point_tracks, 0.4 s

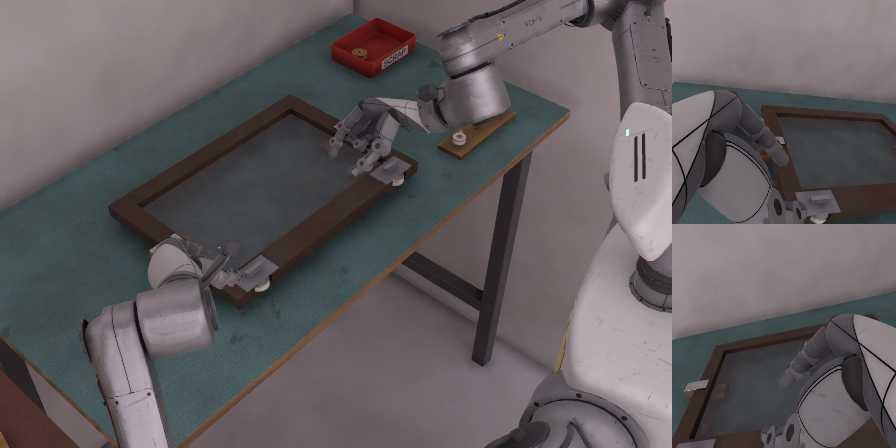R 14 -101 1306, -63 75 18, -52 -58 63, 24, tips 14 23 134, 16 78 136, 7 47 80, -11 43 71. L -161 54 1142, 44 7 90, 79 45 -42, 23, tips 14 -23 134, 16 -79 135, 7 -47 80, -11 -43 71. Base. Camera 1003, 0 -73 -69
0: (393.2, 98.5, 1.284)
1: (351.0, 165.9, 1.292)
2: (336.5, 150.9, 1.319)
3: (0.014, 0.023, 0.134)
4: (0.016, 0.078, 0.136)
5: (0.007, 0.047, 0.080)
6: (-0.011, 0.043, 0.071)
10: (162.8, 260.2, 1.035)
11: (228.9, 270.1, 1.133)
12: (205.7, 255.2, 1.151)
13: (0.014, -0.023, 0.134)
14: (0.016, -0.079, 0.135)
15: (0.007, -0.047, 0.080)
16: (-0.011, -0.043, 0.071)
base: (0.000, 0.000, 0.000)

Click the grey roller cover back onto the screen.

done
